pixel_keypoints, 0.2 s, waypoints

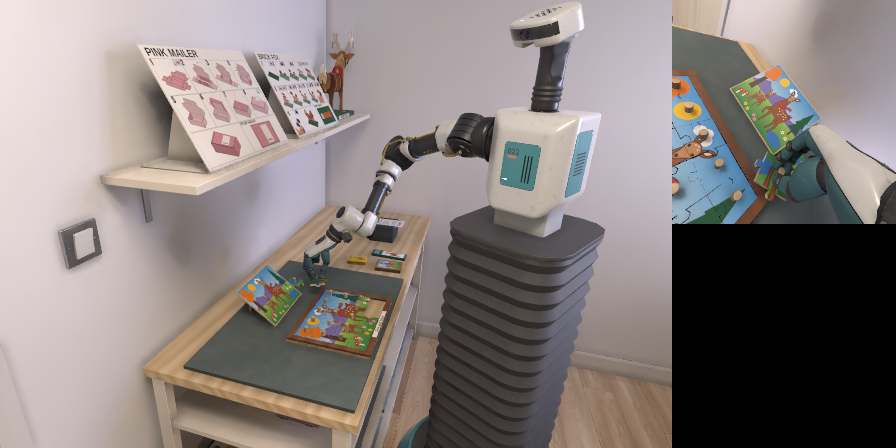R -64 170 1393, -2 93 36, -99 3 -11, 4, tips 15 36 124, 24 53 125, 6 56 126, -10 42 61, -21 40 55. Base. Camera 742, 1 -93 -36

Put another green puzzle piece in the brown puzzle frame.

R481528490482577490478577490t500505498i499498499m499497499r499499499l500500500 B500500500
